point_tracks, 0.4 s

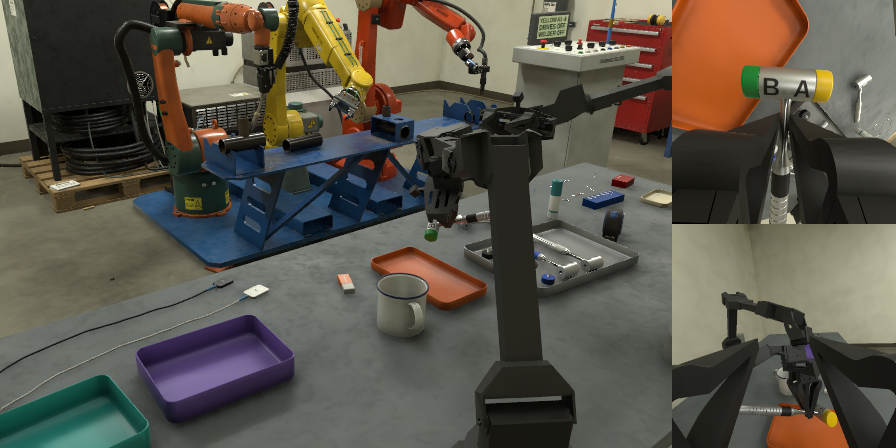R 303 -185 1182, -65 19 -74, -76 -23 61, 46. L 218 -4 1202, 26 68 69, 25 -73 63, 7. Camera 582, 1 -92 -39
0: (522.1, 121.0, 1.271)
1: (511.6, 127.5, 1.162)
2: (479.4, 122.9, 1.202)
10: (439.1, 175.4, 1.120)
11: (449.4, 215.9, 1.211)
12: (447.5, 226.2, 1.193)

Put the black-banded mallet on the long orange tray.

0: (522.1, 121.0, 1.271)
1: (511.5, 127.5, 1.162)
2: (479.3, 122.9, 1.202)
10: (434.6, 181.2, 1.140)
11: (432.2, 228.1, 1.224)
12: (427.1, 233.7, 1.212)
